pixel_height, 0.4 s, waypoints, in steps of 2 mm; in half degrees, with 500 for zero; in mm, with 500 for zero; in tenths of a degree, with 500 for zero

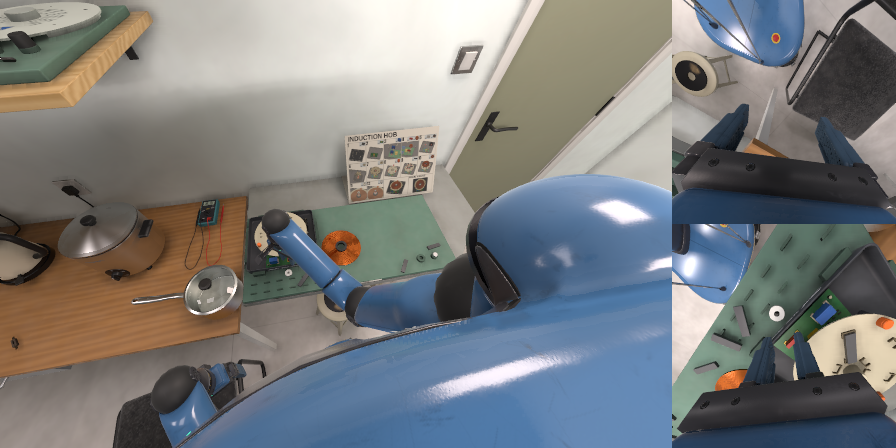R -167 723 354, -2 100 1, -89 -2 46, 29. L -307 759 -14, 0 100 0, -79 0 -62, 94. Base. Camera 1620, 0 82 57, 100 0 0

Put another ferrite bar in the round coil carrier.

R301274439499511498500 L223385430 B500500500
